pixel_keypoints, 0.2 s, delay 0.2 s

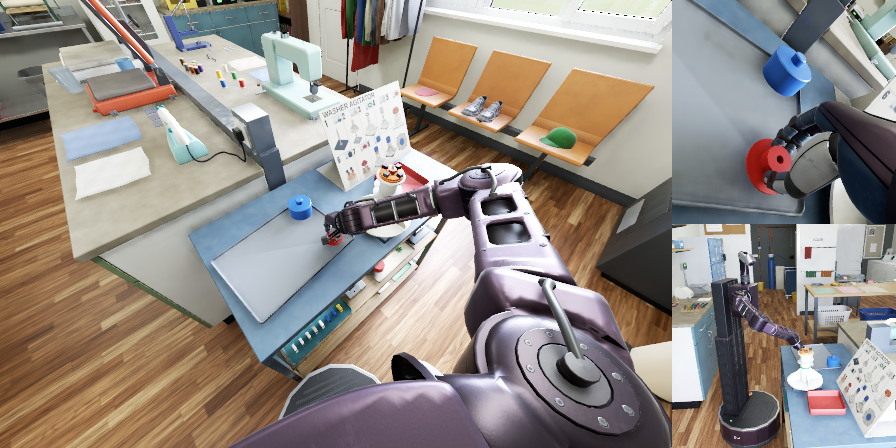R -9 35 713, 0 62 78, -44 -70 56, 22, tips 12 20 104, 21 55 106, 5 56 105, -8 34 52, -18 33 47. Base. Head -22 51. Camera 1421, 0 -62 -78

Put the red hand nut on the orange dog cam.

R512425390513478410507470400t502518495i498490497m500492497r500500497l500500497 B500500500
